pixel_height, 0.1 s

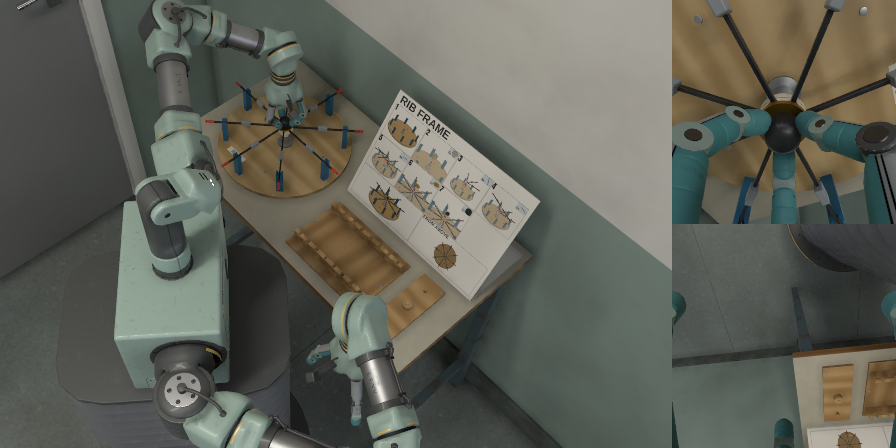R 87 1367 577, 0 100 0, -9 0 100, 142, tips 0 -82 147, 71 41 147, -71 41 147. L -66 1492 1316, 1 100 0, -68 0 -73, 22, tips 0 18 146, 17 -9 146, -17 -10 146. Base. Camera 1592, 4 83 56, 100 -4 0

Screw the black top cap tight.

R350376225500500500500 L283119100501498500486t500497499i497502499m503501499 B500500500
